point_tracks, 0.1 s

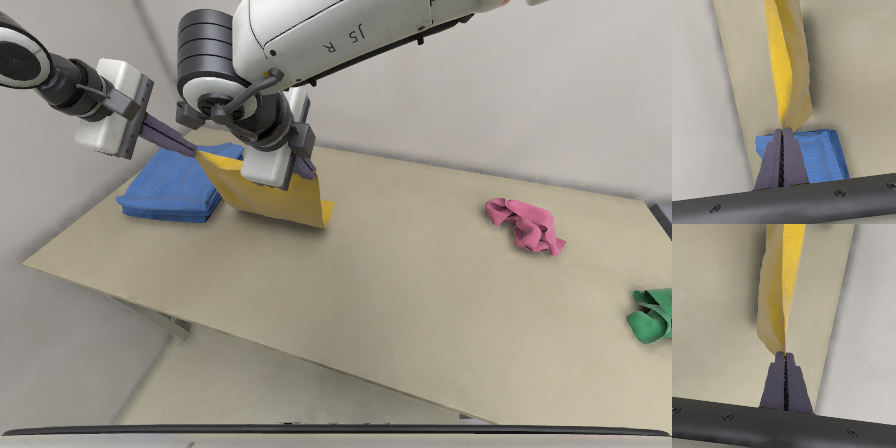R -53 -98 457, 16 11 98, 24 -97 7, 2. L -304 -153 504, 16 11 98, -23 97 -7, 3. Base. Head 0 50. Camera 1368, 0 -64 -77
0: (282.5, 142.3, 0.339)
1: (305.0, 175.9, 0.456)
2: (307.9, 164.6, 0.458)
10: (129.2, 117.2, 0.387)
11: (185.0, 153.3, 0.504)
12: (188.0, 142.9, 0.505)
base: (0.000, 0.000, 0.000)
head: (0.001, 0.874)

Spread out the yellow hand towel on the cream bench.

0: (281.0, 160.3, 0.346)
1: (302.6, 191.6, 0.462)
2: (305.4, 181.6, 0.464)
10: (130.0, 133.2, 0.394)
11: (184.0, 167.7, 0.510)
12: (187.1, 158.7, 0.512)
